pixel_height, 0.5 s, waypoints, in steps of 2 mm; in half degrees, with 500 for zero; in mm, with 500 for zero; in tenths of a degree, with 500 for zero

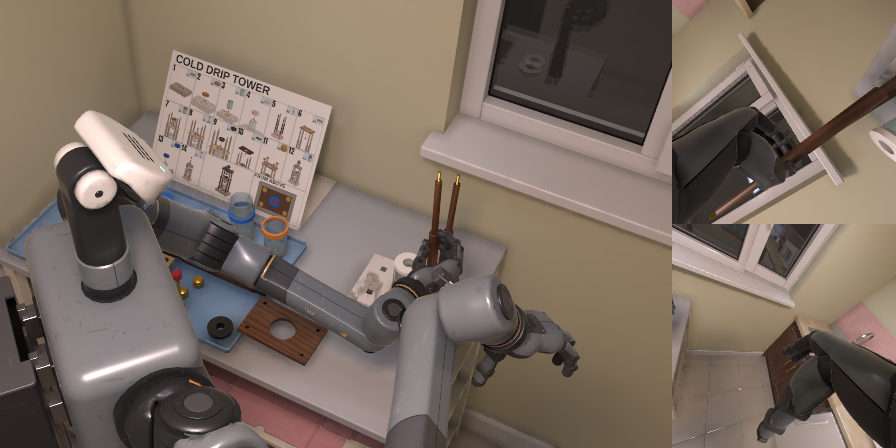R 285 1037 733, 0 100 0, 92 0 40, 96, tips 17 -13 122, 29 106 123, 6 107 125, -18 107 121. L 230 1276 1172, -2 4 100, -100 2 -2, 12, tips 17 -32 123, 25 -60 124, 6 -60 125, -13 -55 120. Base. Camera 2315, 2 72 69, 100 -3 0

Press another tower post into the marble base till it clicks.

R516363639 L434253509503504501488t505462481i498522490m500513494r500504498 B500500500
